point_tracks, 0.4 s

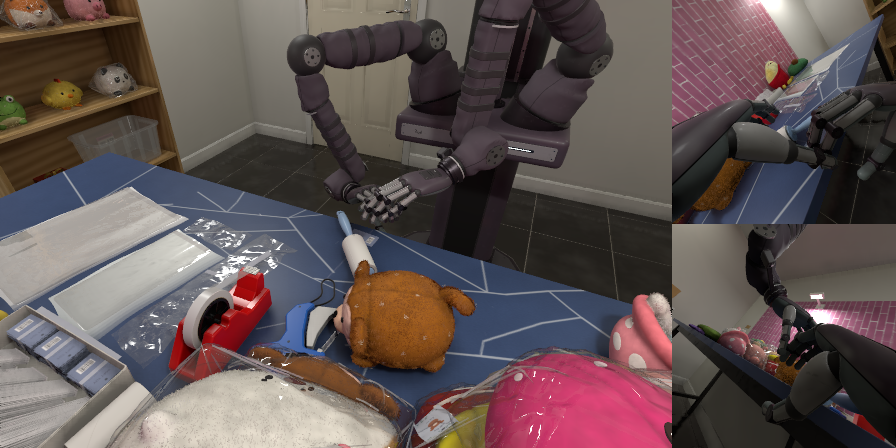R 134 3 953, 42 81 -41, 19 -52 -83, 66, tips 15 1 140, 20 82 140, 4 83 140, -12 83 136, -27 85 121. L 138 -9 868, -39 82 42, 87 17 47, 113, tips 65 -6 137, 24 -136 130, 4 -132 139, -13 -120 134, -29 -114 117. Camera 559, -1 -81 -58
0: (366.1, 187.8, 1.003)
1: (382.7, 232.4, 0.989)
2: (392.8, 215.0, 0.918)
3: (0.015, 0.001, 0.140)
4: (0.020, 0.082, 0.140)
5: (0.004, 0.083, 0.140)
6: (-0.012, 0.083, 0.136)
7: (-0.027, 0.085, 0.121)
10: (419.7, 173.7, 0.817)
11: (416.6, 223.8, 0.899)
12: (371.0, 213.7, 0.837)
13: (0.065, -0.006, 0.137)
14: (0.024, -0.136, 0.130)
15: (0.004, -0.132, 0.139)
16: (-0.013, -0.120, 0.134)
17: (-0.029, -0.114, 0.117)

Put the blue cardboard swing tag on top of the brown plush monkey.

0: (367.2, 188.0, 1.002)
1: (384.0, 232.4, 0.988)
2: (394.1, 215.6, 0.919)
4: (0.020, 0.080, 0.141)
5: (0.003, 0.083, 0.141)
6: (-0.012, 0.084, 0.136)
10: (418.4, 172.8, 0.817)
11: (401.8, 220.0, 0.880)
12: (383.8, 215.8, 0.855)
13: (0.071, -0.113, 0.084)
14: (0.027, -0.158, 0.112)
15: (0.004, -0.166, 0.121)
16: (-0.018, -0.158, 0.114)
17: (-0.041, -0.134, 0.099)
